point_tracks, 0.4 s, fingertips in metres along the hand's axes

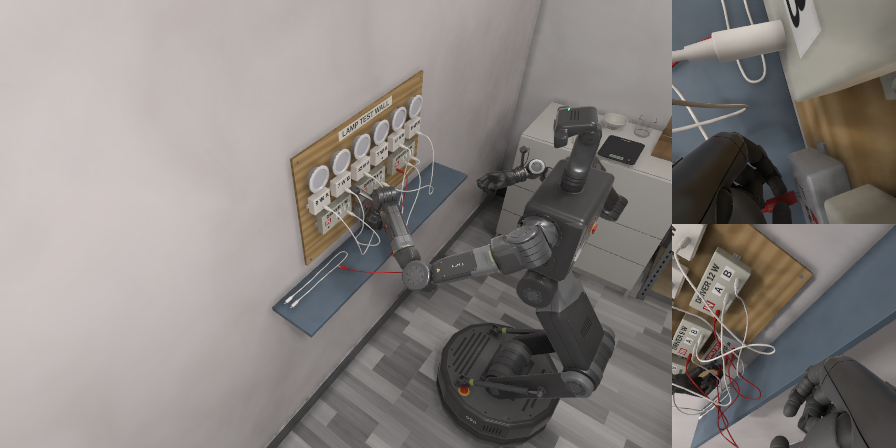R 587 -141 1789, -68 56 -47, -65 -18 73, 9, tips 18 30 107, 18 64 108, 7 44 74, -10 40 66, -22 39 60. L 130 -31 1755, 8 -15 99, 37 -91 -17, 0, tips 15 -39 105, 18 -59 108, 6 -45 63, -10 -43 55, -22 -42 50. Base. Camera 2149, -5 -73 -68
0: (499.2, 171.8, 1.845)
1: (487.0, 187.8, 1.778)
2: (480.3, 186.8, 1.799)
3 thumb: (0.018, 0.030, 0.107)
4 index: (0.018, 0.064, 0.108)
5 middle: (0.007, 0.044, 0.074)
6 ring: (-0.010, 0.040, 0.066)
7 little: (-0.022, 0.039, 0.060)
10: (368.2, 219.5, 1.637)
11: (369.6, 212.8, 1.754)
12: (367.6, 217.5, 1.757)
13 thumb: (0.015, -0.039, 0.105)
14 index: (0.018, -0.059, 0.108)
15 middle: (0.006, -0.045, 0.063)
16 ring: (-0.010, -0.043, 0.055)
17 little: (-0.022, -0.042, 0.050)
base: (0.000, 0.000, 0.000)

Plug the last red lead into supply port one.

0: (499.1, 171.8, 1.845)
1: (486.9, 187.7, 1.778)
2: (480.3, 186.8, 1.800)
3 thumb: (0.018, 0.029, 0.107)
4 index: (0.017, 0.064, 0.108)
5 middle: (0.007, 0.044, 0.075)
7 little: (-0.021, 0.039, 0.059)
10: (366.8, 218.2, 1.637)
11: (368.2, 211.5, 1.753)
12: (366.2, 216.2, 1.757)
13 thumb: (0.021, -0.057, 0.093)
14 index: (0.023, -0.039, 0.094)
15 middle: (0.006, -0.045, 0.062)
17 little: (-0.022, -0.042, 0.051)
